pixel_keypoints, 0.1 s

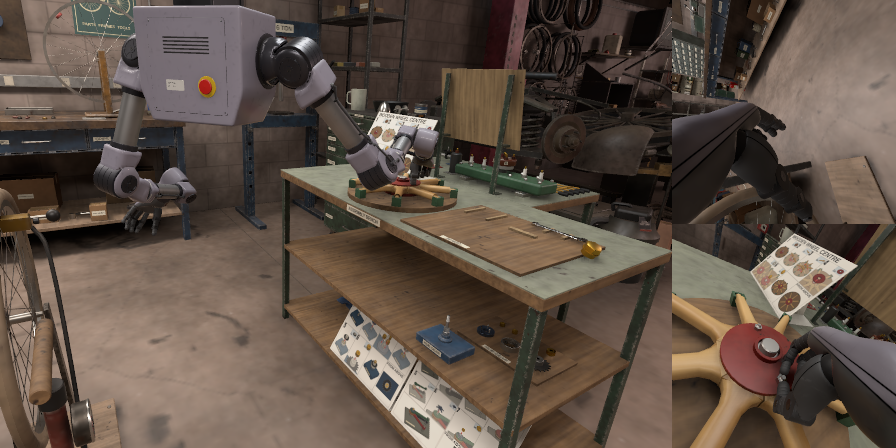R 286 -148 1573, -11 88 46, 24 -42 87, 1, tips 16 34 108, 22 58 109, 5 43 72, -11 40 63, -27 37 58. L -697 26 1540, -22 96 -18, 85 9 -52, 96, tips 15 12 123, 26 -105 124, 5 -106 125, -16 -106 122, -40 -102 103. Base. Camera 1232, 4 -94 -33

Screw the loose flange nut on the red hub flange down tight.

R581394500574441503575440496t501506498i499494497m500500497r500500497l500500499 L319462500m500500500 B500500500
